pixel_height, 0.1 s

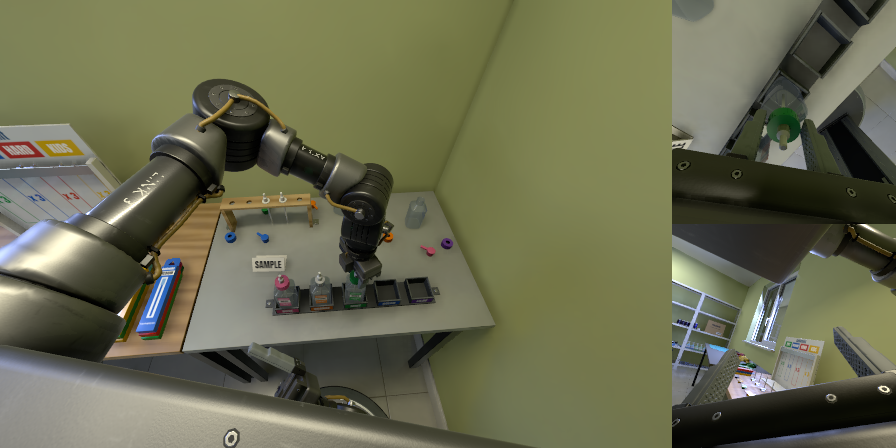R -154 453 54, -82 -50 27, 52 -47 71, 110. L 53 582 307, 0 100 0, 46 0 -89, 41. Base. Head 9 51. Camera 716, 0 77 64, 100 0 0

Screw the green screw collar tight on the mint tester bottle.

R234385263 L356275133500437500500
